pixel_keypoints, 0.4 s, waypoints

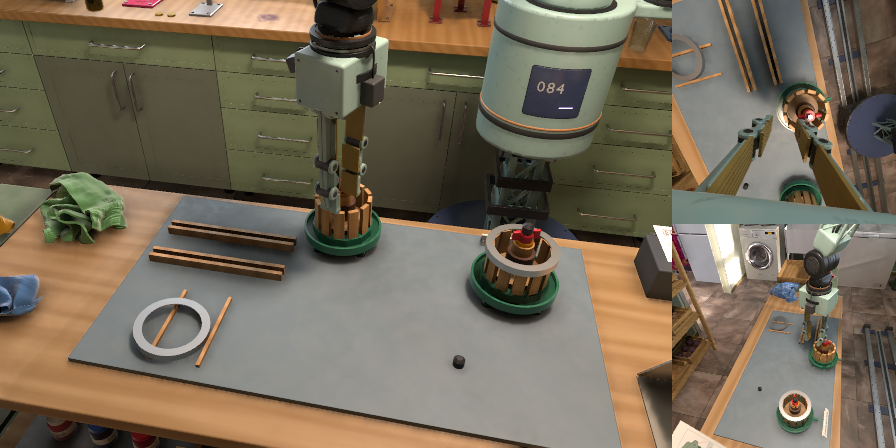R 8 -57 920, -1 78 63, 57 -51 64, 46. Camera 687, 1 -78 -62

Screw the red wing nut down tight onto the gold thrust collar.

R483341517474453512492424517
